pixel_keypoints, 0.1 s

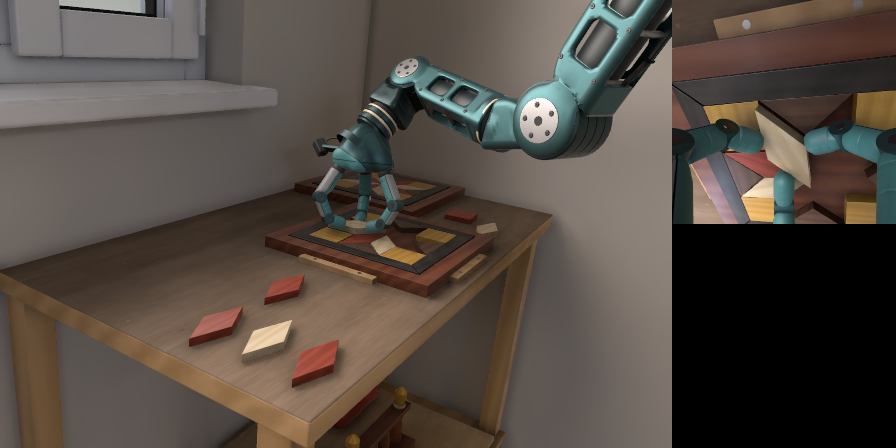R 32 9 913, -10 98 15, 93 4 36, 38, tips 0 -28 137, 24 14 136, -23 13 136. Base. Camera 308, 8 -95 -30

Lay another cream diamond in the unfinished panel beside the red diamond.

R528392500503506501535508499t500500499i498498499m502500499 B500500500
